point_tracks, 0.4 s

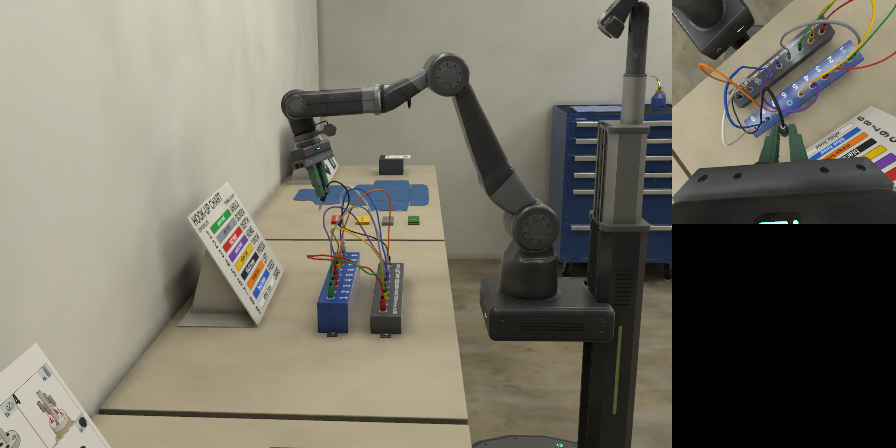R -34 -83 1980, 28 95 15, -60 30 -74, 12. Base. Camera 1487, -2 -97 -25
0: (307.8, 144.2, 1.961)
1: (325.5, 188.4, 1.992)
2: (317.7, 191.8, 1.968)
base: (0.000, 0.000, 0.000)

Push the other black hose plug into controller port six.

0: (290.5, 192.2, 1.995)
1: (317.1, 231.2, 2.006)
2: (313.9, 233.4, 1.988)
